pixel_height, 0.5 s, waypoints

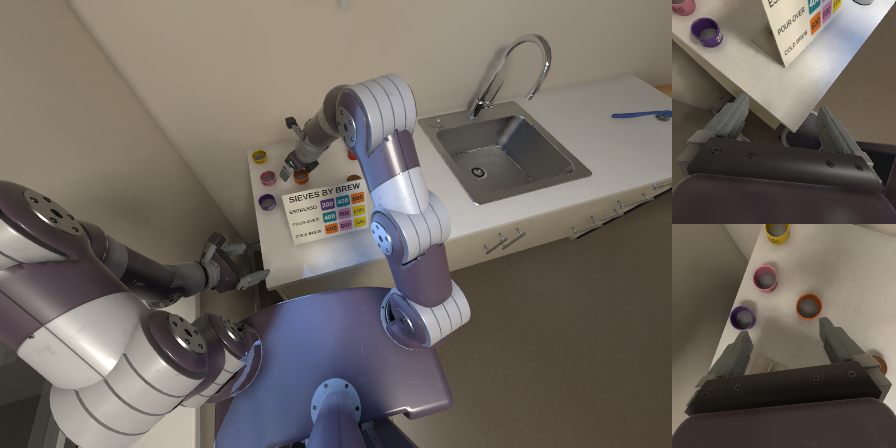R -128 584 549, -38 86 34, 68 1 74, 94. L -227 617 240, 44 74 51, 73 3 -68, 94. Camera 736, 0 86 50, 100 0 0

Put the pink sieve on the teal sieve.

R268173053503484503500 L251261119500500500500
